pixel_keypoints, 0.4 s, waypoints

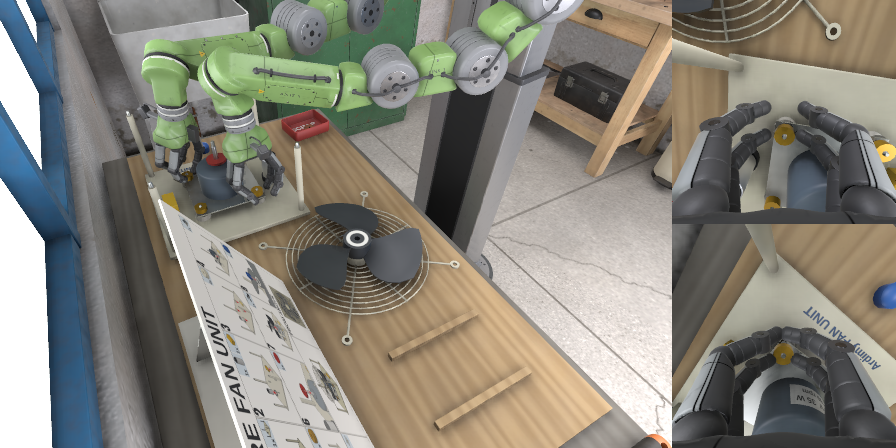R -351 -123 951, -16 67 72, 39 -63 67, 0, tips 18 -7 142, 18 4 141, -18 15 146, -18 -18 146. L -163 -71 899, 14 78 61, -82 43 -37, 28, tips 18 22 147, 18 -22 147, -18 -23 147, -18 23 147. Base. Camera 630, 1 -72 -69

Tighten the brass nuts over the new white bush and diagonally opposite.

R337353499342418507354412505t500496502i500507502m500492498r500509497 L408375501412457500435442502t500500500i500499501m500500500r500500500 B500500499
